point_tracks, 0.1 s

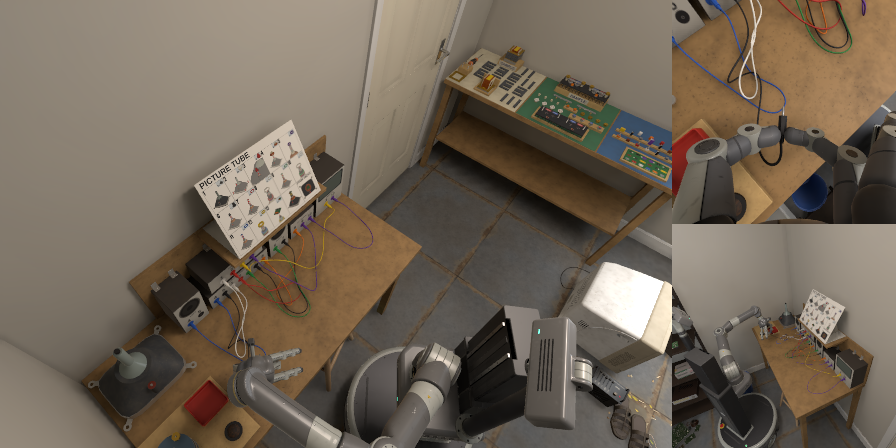R -249 459 1289, -8 14 99, 99 -7 9, 4, tips 0 -16 158, 30 126 156, 0 11 160, -30 126 155. Camera 1460, 7 -59 -81
0: (254.5, 371.4, 1.171)
1: (255.4, 363.2, 1.288)
2: (262.7, 362.4, 1.290)
3: (0.000, -0.016, 0.158)
4: (0.030, 0.126, 0.156)
5: (0.000, 0.011, 0.160)
6: (-0.030, 0.126, 0.155)

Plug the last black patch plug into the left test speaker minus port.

0: (247.7, 371.4, 1.170)
1: (244.8, 363.1, 1.284)
2: (250.9, 361.2, 1.288)
3: (0.000, 0.006, 0.142)
5: (0.000, -0.023, 0.133)
